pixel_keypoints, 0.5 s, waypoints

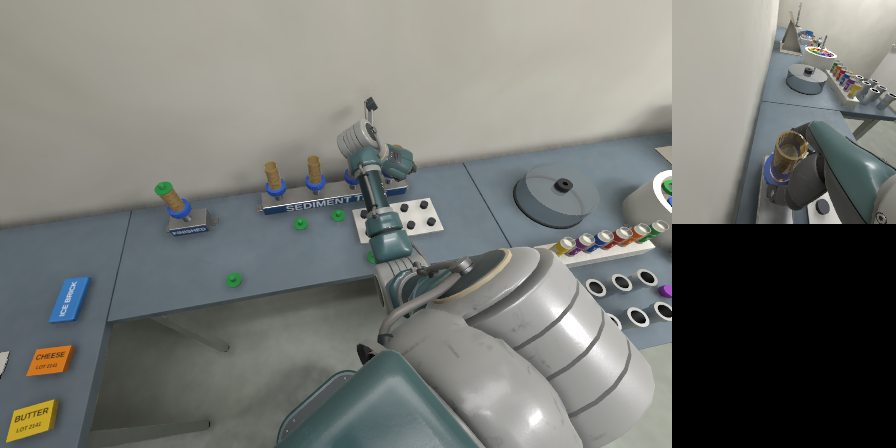R 163 -161 824, 5 12 99, 99 12 -6, 46, tips 15 12 124, 24 72 125, 6 74 125, -10 41 57, -22 41 52. Base. Head -38 58. Camera 709, 0 -53 -85

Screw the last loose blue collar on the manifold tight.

R562391499546413498564416499t500506500i500497500m500497500r500500500l500501499
